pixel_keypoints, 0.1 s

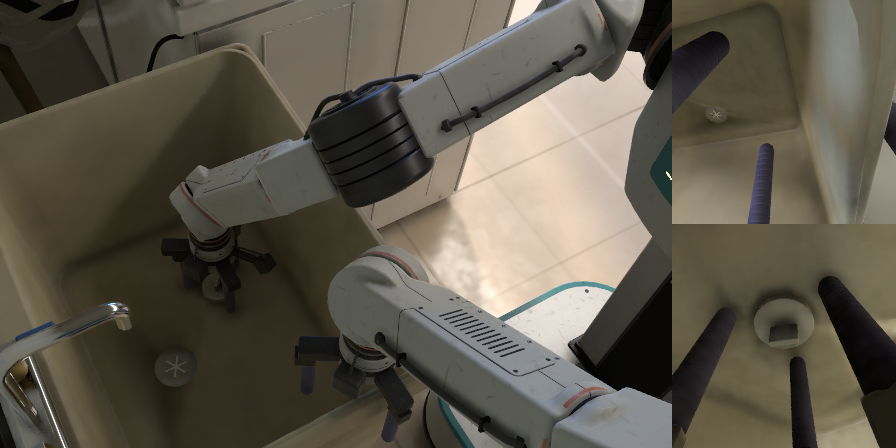R -198 101 1354, -5 55 83, 49 74 -46, 80. L 31 205 1005, -5 55 83, 49 74 -46, 116. Camera 1215, 5 -55 -83

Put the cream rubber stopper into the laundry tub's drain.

R377534502370555502395624502 L532683500552813500497677500
